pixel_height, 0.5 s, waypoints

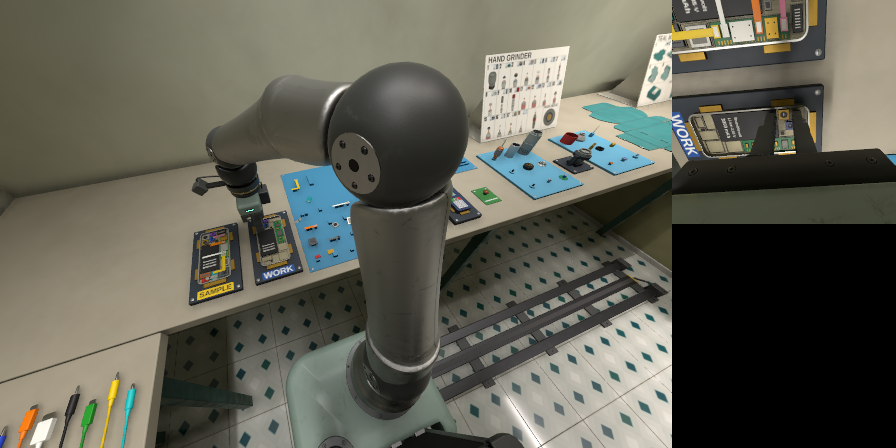R -202 452 384, 0 100 0, -33 0 94, 20. Camera 485, 0 76 65, 100 0 0

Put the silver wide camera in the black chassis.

R289218042500555500504
